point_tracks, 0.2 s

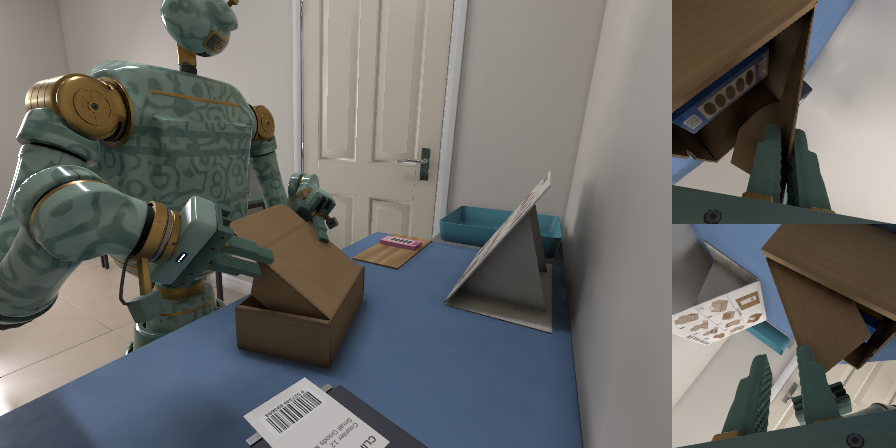R -109 53 458, 68 31 66, -67 63 39, 22. L -32 33 672, 23 59 -77, 56 -73 -39, 7. Base. Camera 328, 2 -97 -24
0: (168.9, 237.4, 0.378)
1: (265.4, 252.5, 0.449)
2: (248.3, 270.1, 0.466)
10: (309.3, 206.9, 0.765)
11: (323.2, 234.7, 0.667)
12: (316.0, 244.0, 0.677)
base: (0.000, 0.000, 0.000)

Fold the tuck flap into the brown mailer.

0: (180.0, 203.0, 0.383)
1: (265.5, 238.5, 0.457)
2: (255.5, 246.0, 0.465)
10: (309.5, 207.1, 0.765)
11: (323.3, 235.0, 0.668)
12: (316.2, 244.2, 0.678)
